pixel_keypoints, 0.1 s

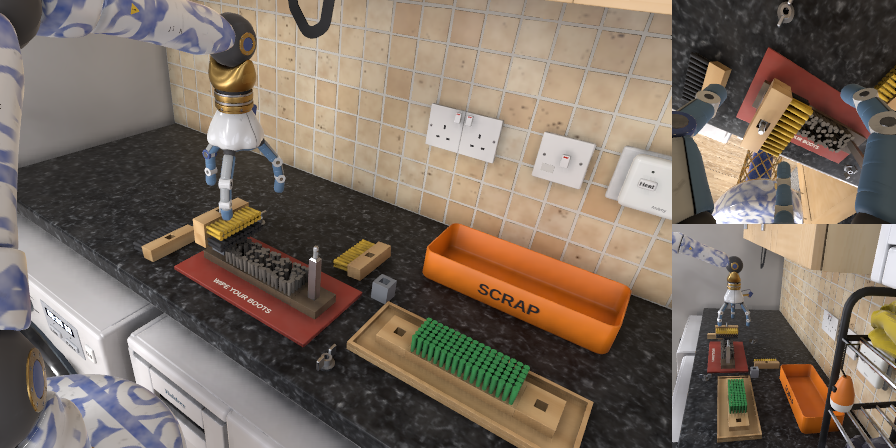R -169 -58 830, -6 84 53, 81 35 -47, 126, tips 0 -71 147, 61 36 147, -61 35 147. Base. Camera 526, 6 -86 -51

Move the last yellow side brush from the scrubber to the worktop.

R393367471368445475431489468t500500500i501500500m499500500 B500500500
